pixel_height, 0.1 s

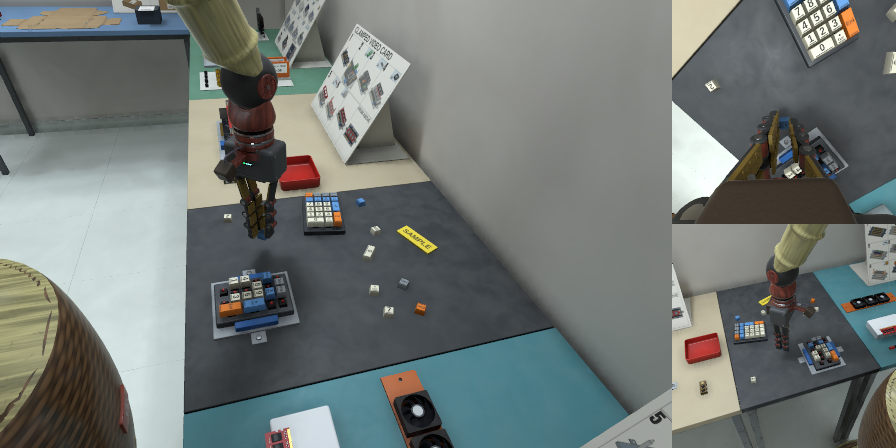R -116 479 587, 0 100 1, 93 0 -38, 14. Camera 552, 3 62 78, 100 -5 0

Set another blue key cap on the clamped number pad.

R265249075499465499496
